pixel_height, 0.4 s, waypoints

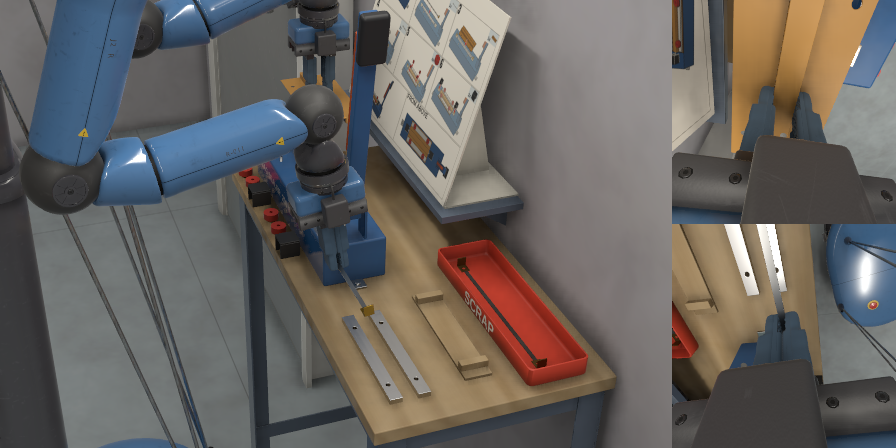R 3 856 1280, 13 99 3, -94 13 -32, 5. L -26 825 1757, 0 100 0, -95 0 -32, 20. Base. Camera 974, 0 53 85, 100 0 0

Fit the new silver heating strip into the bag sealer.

R300201120501500500496 L319087149500500500490 B500500500
